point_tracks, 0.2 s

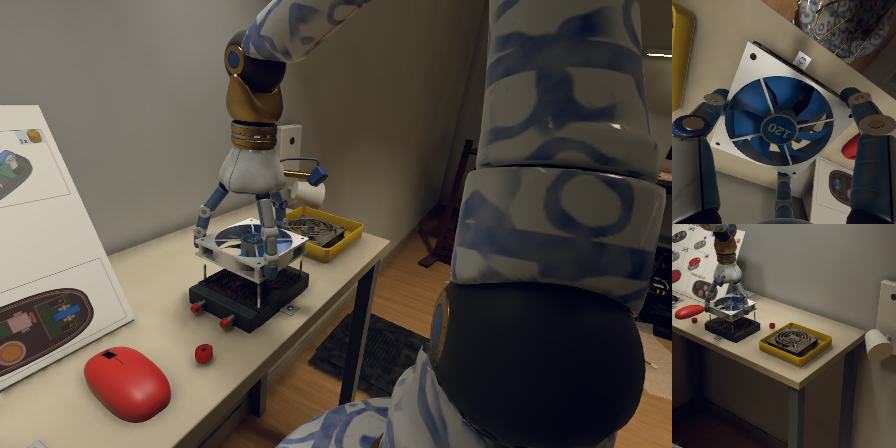R -127 30 534, -11 91 39, -47 29 -83, 133, tips 0 -72 149, 66 38 147, -66 37 148. Base. Camera 342, 11 -92 -38
0: (252.7, 165.2, 0.487)
1: (281.3, 227.5, 0.598)
2: (212.3, 262.5, 0.471)
3: (0.000, -0.072, 0.149)
4: (0.066, 0.038, 0.147)
5: (-0.066, 0.037, 0.148)
base: (0.000, 0.000, 0.000)

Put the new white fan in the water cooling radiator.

0: (253.0, 167.6, 0.490)
1: (278.8, 230.4, 0.594)
2: (217.2, 262.1, 0.480)
3: (0.000, -0.069, 0.150)
4: (0.047, 0.034, 0.151)
5: (-0.048, 0.033, 0.152)
